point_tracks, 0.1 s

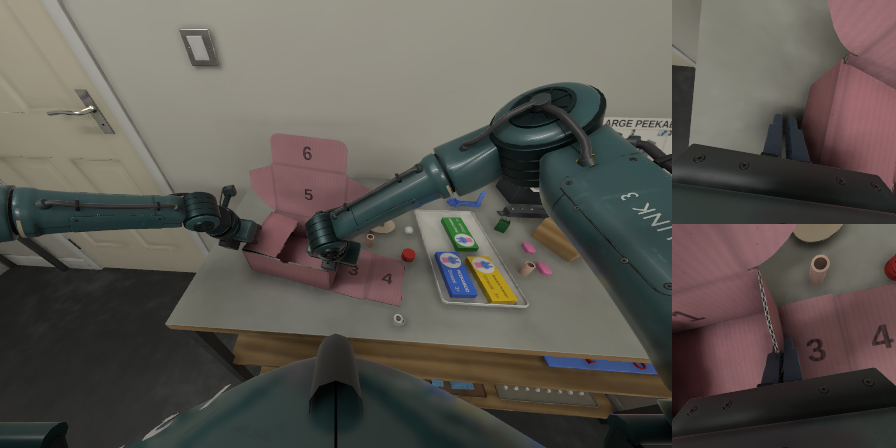R 9 90 579, 13 35 93, 96 20 -21, 2. L -227 44 621, 14 32 94, 97 14 -19, 7. Base. Head 0 43. Camera 483, 0 -73 -68
0: (331.8, 246.4, 0.467)
1: (334.3, 257.0, 0.581)
2: (342.6, 259.0, 0.576)
10: (227.3, 225.4, 0.508)
11: (257.3, 239.7, 0.618)
12: (248.6, 238.2, 0.623)
base: (0.000, 0.000, 0.000)
head: (-0.001, 0.751)

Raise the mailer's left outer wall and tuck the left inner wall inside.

0: (331.4, 248.1, 0.470)
1: (331.9, 257.4, 0.585)
2: (345.1, 260.6, 0.578)
10: (227.9, 229.1, 0.514)
11: (257.2, 242.1, 0.624)
12: (248.0, 240.4, 0.629)
head: (0.002, 0.751)
